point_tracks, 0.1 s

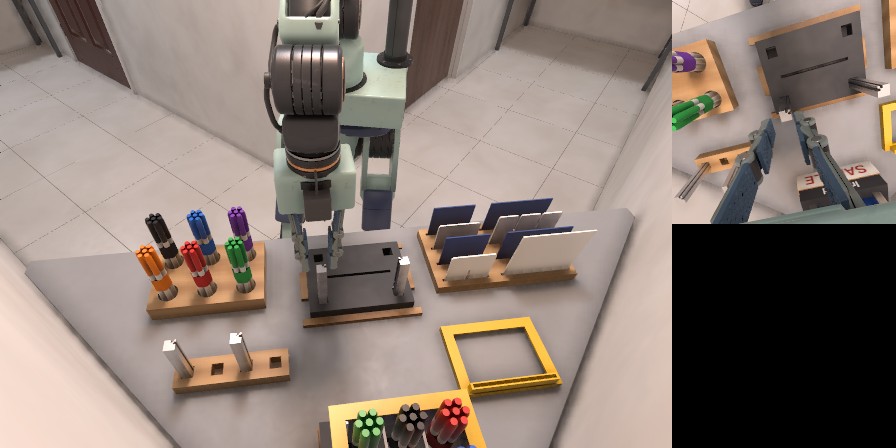R -26 48 597, 0 68 73, 99 -9 8, 28. Base. Camera 625, 0 -68 -73
0: (314.6, 196.9, 0.509)
1: (301.9, 256.3, 0.595)
2: (333.5, 253.4, 0.599)
base: (0.000, 0.000, 0.000)

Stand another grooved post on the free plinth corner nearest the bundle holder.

0: (296.2, 202.9, 0.487)
1: (285.7, 263.5, 0.573)
2: (318.7, 260.5, 0.577)
